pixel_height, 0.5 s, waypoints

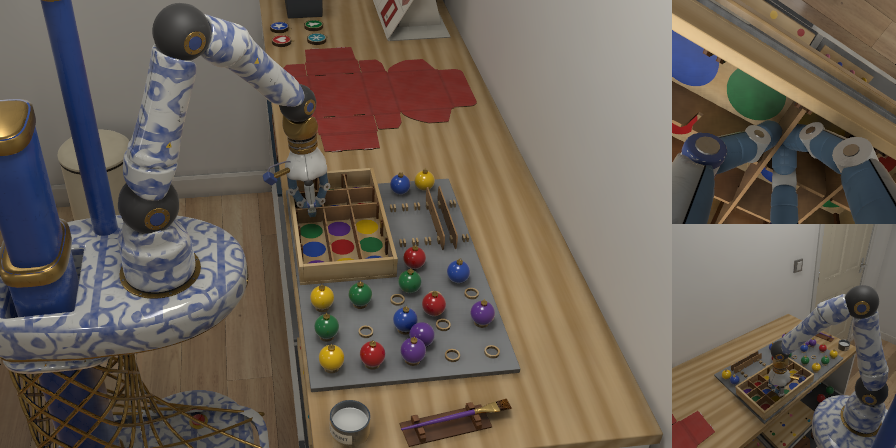R -54 1135 1464, 9 99 -7, -12 8 99, 0, tips 0 -10 147, 5 4 146, -7 4 146. Base. Camera 1191, 0 63 78, 100 0 0

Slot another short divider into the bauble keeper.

R310207056500500500507t500497500i503502500m496502500 B500500500
